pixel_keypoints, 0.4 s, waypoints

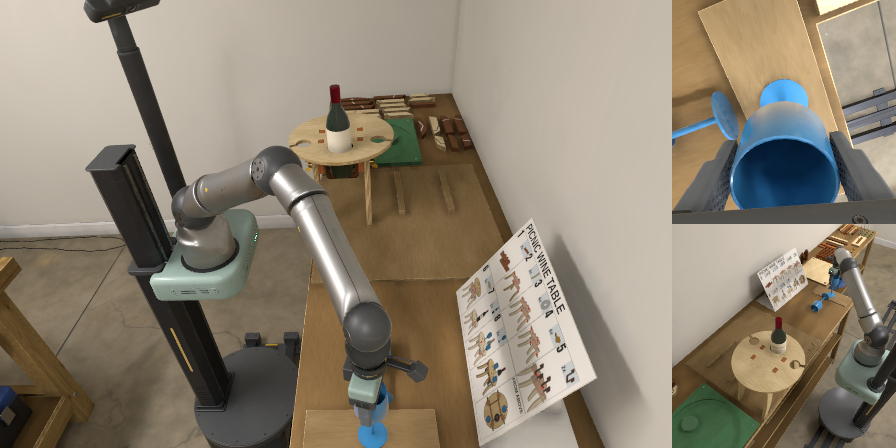R 66 338 839, 7 78 62, -30 61 -73, 68. Base. Camera 929, -8 -78 -62

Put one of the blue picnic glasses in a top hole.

R532704494538731492528790497 B500500500
